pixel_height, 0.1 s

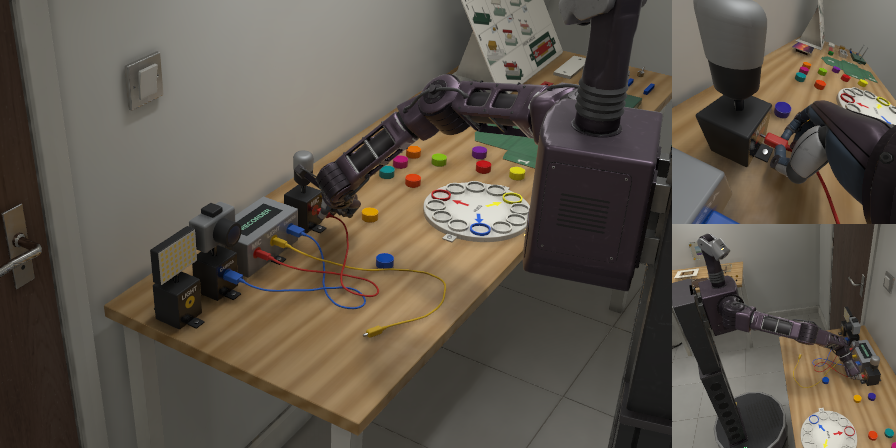R -2 1086 1807, -36 90 24, 56 0 83, 0, tips 16 29 91, 15 49 93, 5 29 64, -8 35 48, -17 32 46. Base. Camera 1128, 1 52 85, 100 -2 0

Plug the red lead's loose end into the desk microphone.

R324214042500503500500t503527479i507472474m500500500r500500500l501500500 B500500500
